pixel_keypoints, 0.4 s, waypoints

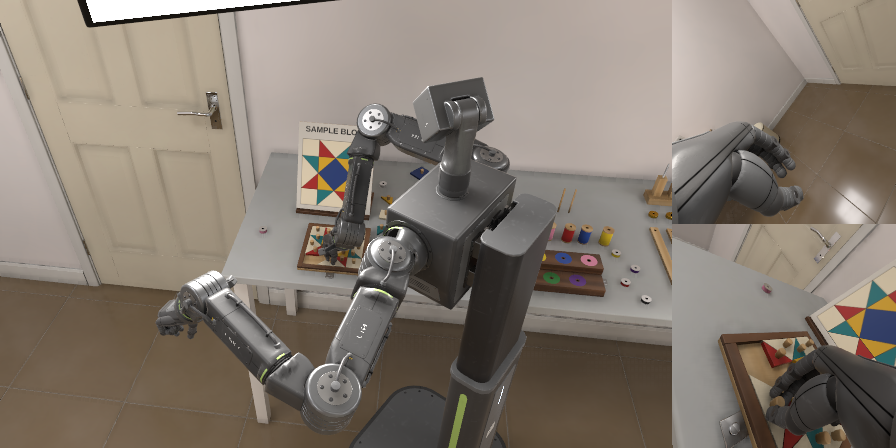R -13 102 1685, 1 76 65, -40 -59 70, 8, tips 13 28 105, 20 48 106, 6 49 106, -8 35 49, -18 34 45. L -316 225 1210, 1 76 65, 89 29 -35, 17, tips 13 -25 104, 20 -54 105, 5 -54 105, -8 -33 56, -18 -33 50. Base. Camera 1200, -1 -76 -65

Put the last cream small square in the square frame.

R494504500498557498492544502t500497500i499507500m500506500r500500502l500498502 L338601500355664500341654500t500501500i500499500m500500500r500500500l500500500 B500500500
